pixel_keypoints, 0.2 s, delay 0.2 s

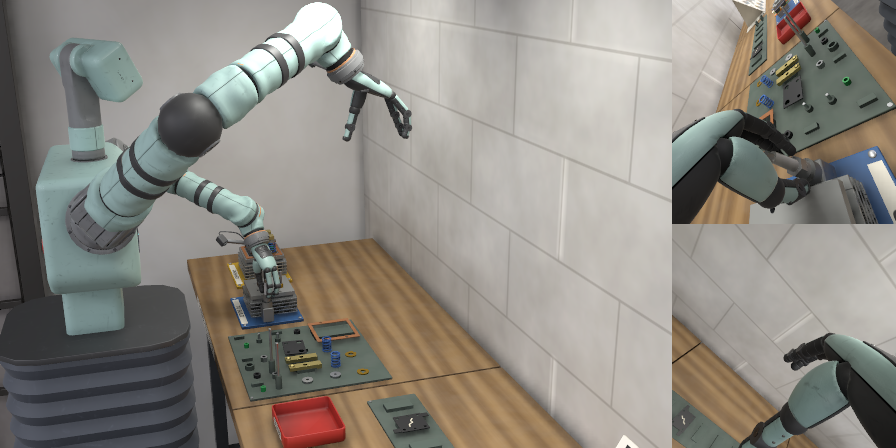R 67 -155 1435, 3 95 30, 97 -10 22, 81, tips 13 -10 103, 18 89 104, 3 90 105. L -173 168 2091, 2 95 31, -61 -24 76, 26, tips 13 -20 104, 20 -59 105, 5 -58 105. Base. Camera 1756, -3 -95 -30

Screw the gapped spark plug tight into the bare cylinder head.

R538259500 L428531500419600492440600505t500499500i500500500m500499500 B500500500
